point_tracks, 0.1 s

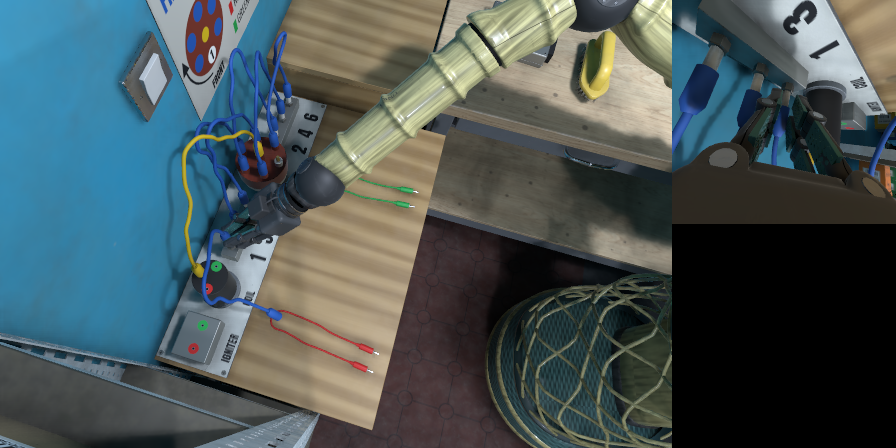R -194 22 911, -73 41 54, 24 90 -36, 16. Camera 953, 2 -36 -93
0: (276.8, 208.0, 0.846)
1: (235.0, 226.0, 0.917)
2: (238.1, 242.8, 0.904)

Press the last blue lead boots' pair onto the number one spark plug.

0: (275.6, 208.5, 0.846)
1: (235.9, 230.3, 0.918)
2: (237.6, 239.5, 0.910)
